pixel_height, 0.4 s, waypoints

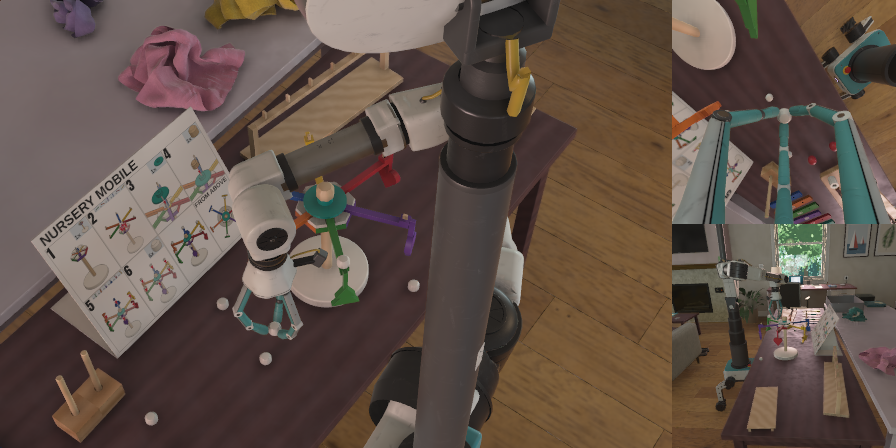R -113 1392 853, -1 100 0, -25 0 -97, 17, tips 0 -14 198, 13 8 199, -13 8 199. Base. Camera 1574, -1 79 61, 100 1 0

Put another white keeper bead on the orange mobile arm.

R262244281500497499485t500506498i491495497m510495497 B500500500
